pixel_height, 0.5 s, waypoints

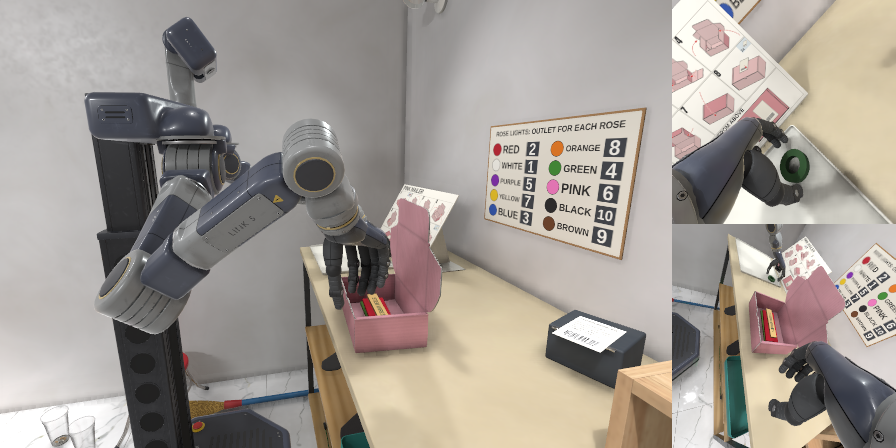R 14 213 491, 0 100 0, 47 0 88, 42, tips 15 18 124, 21 75 126, 4 75 126, -12 76 121, -27 77 109. L 136 379 1183, 0 100 0, -100 0 5, 66, tips 15 -6 124, 24 -87 126, 6 -87 126, -10 -40 66, -22 -39 60. Base. Camera 414, 0 21 98, 100 2 0

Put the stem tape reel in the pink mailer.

R347291202500500499499t500500500i500501500r499500500l500500500 L374261017500499500500t500500500m500500500r500500500l500500500
